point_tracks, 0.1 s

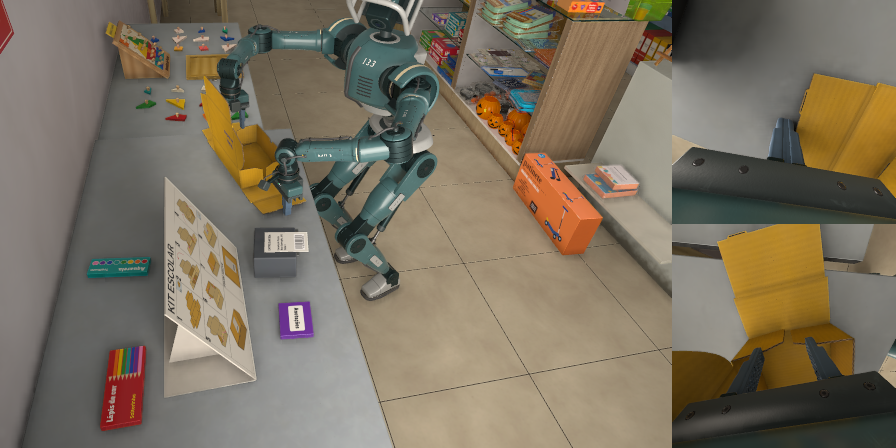R -359 -339 1714, -8 76 65, 85 -29 44, 58. L -149 -41 1502, -7 76 65, -51 -59 63, 0. Base. Camera 972, 7 -75 -65
0: (229.7, 93.6, 1.636)
1: (221.1, 127.9, 1.696)
2: (242.3, 123.4, 1.731)
10: (286.3, 177.3, 1.424)
11: (284.6, 207.7, 1.508)
12: (287.5, 211.4, 1.495)
base: (0.000, 0.000, 0.000)

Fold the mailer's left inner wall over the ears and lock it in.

0: (229.4, 98.7, 1.648)
1: (221.4, 132.7, 1.710)
2: (242.8, 127.5, 1.744)
10: (284.5, 176.5, 1.430)
11: (282.9, 206.7, 1.514)
12: (285.8, 210.5, 1.501)
